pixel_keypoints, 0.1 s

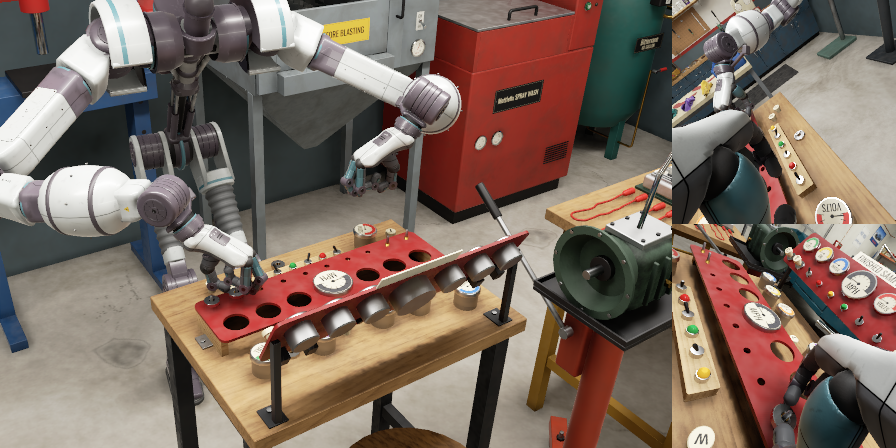R -207 146 1554, 5 86 50, 97 9 -24, 13, tips 24 35 133, 26 80 136, 9 56 79. L 80 -67 1734, -4 86 50, 89 -20 42, 21, tips 24 -30 133, 25 -87 135, 8 -55 93. Base. Camera 1806, 3 -86 -51

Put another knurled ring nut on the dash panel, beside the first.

R394515493391588494409590494t500499500i500501500m500499501 L517401498521469497509474499t500500500i500500500m500500500 B500500500
